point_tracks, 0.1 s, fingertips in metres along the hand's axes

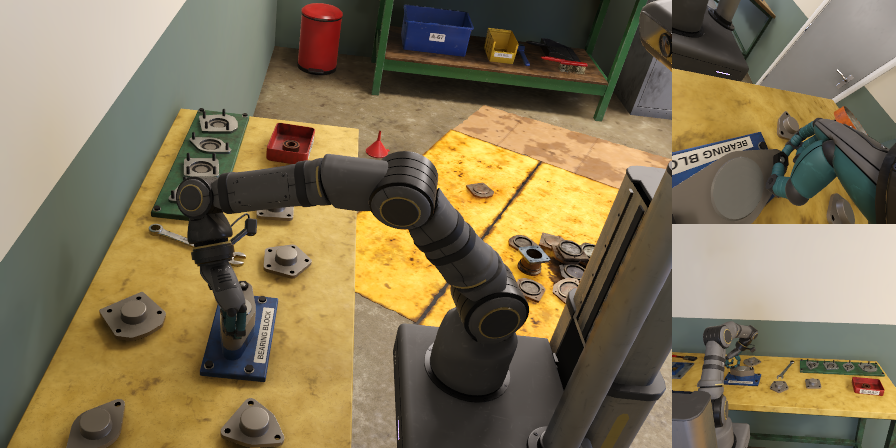R -166 169 1062, -10 83 56, 42 54 -73, 5, tips 15 27 90, 15 51 92, 6 37 57. Base. Camera 836, 11 -81 -58
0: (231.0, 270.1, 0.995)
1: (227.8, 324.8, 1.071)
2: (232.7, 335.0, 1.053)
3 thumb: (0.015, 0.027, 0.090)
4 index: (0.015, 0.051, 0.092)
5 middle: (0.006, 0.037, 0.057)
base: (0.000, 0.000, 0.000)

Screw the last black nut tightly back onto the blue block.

0: (233.2, 269.4, 0.997)
1: (232.6, 324.7, 1.072)
2: (228.8, 333.1, 1.056)
3 thumb: (0.017, 0.042, 0.082)
4 index: (0.018, 0.034, 0.082)
5 middle: (0.006, 0.037, 0.055)
